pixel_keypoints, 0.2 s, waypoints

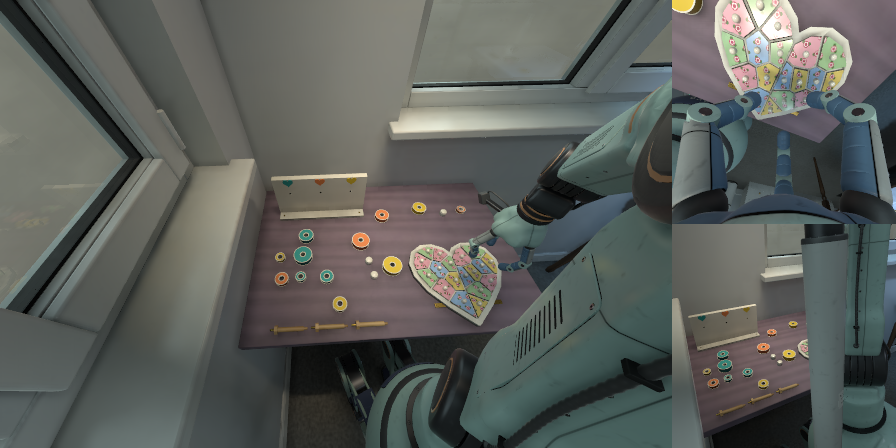R 378 71 550, 0 60 80, 100 0 1, 59, tips 0 -38 147, 32 18 147, -33 18 147. Base. Camera 632, 0 -61 -79

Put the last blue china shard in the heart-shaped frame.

done
